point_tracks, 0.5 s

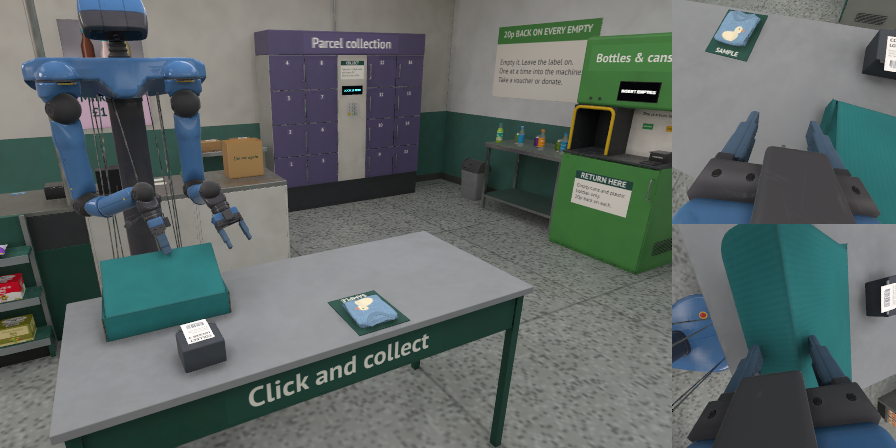R -620 96 1621, 33 93 14, 42 -1 -91, 66. L -356 61 1633, 52 84 -13, -78 40 -48, 69. Base. Camera 830, -1 -94 -34
0: (153.1, 218.5, 1.604)
1: (164.9, 248.6, 1.661)
2: (166.5, 249.7, 1.582)
10: (222.5, 212.3, 1.649)
11: (227.6, 244.8, 1.612)
12: (248.8, 234.6, 1.655)
base: (0.000, 0.000, 0.000)

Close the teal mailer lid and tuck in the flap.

0: (153.3, 219.6, 1.606)
1: (165.1, 249.7, 1.662)
2: (166.7, 250.8, 1.584)
10: (215.5, 221.9, 1.543)
11: (212.4, 259.3, 1.518)
12: (240.8, 249.7, 1.564)
